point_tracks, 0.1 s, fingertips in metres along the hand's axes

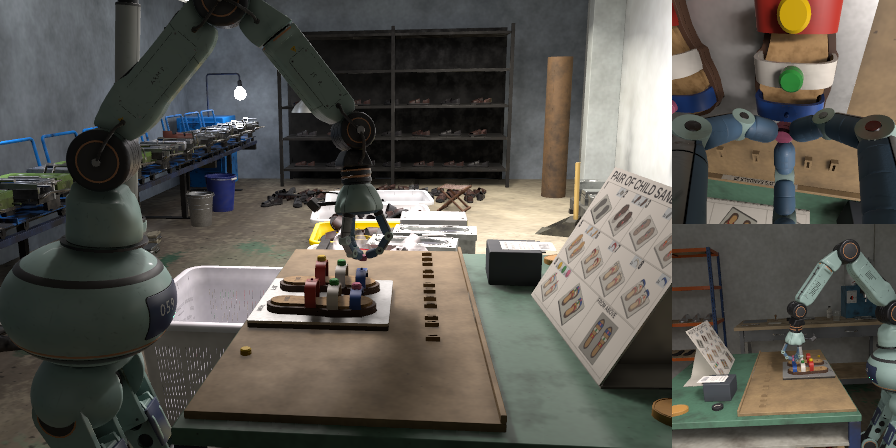R 53 69 1352, 8 100 6, 59 -9 80, 12, tips 0 -14 131, 12 7 132, -12 7 132. Base. Camera 1299, -1 -98 -21
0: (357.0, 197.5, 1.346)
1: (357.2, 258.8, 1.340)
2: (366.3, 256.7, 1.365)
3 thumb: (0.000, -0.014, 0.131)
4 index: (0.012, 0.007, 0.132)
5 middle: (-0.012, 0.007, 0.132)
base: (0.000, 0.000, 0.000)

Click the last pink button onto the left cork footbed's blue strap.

0: (356.0, 202.5, 1.349)
1: (358.3, 263.3, 1.347)
2: (364.0, 261.8, 1.363)
3 thumb: (0.000, -0.012, 0.130)
4 index: (0.008, 0.005, 0.129)
5 middle: (-0.008, 0.005, 0.130)
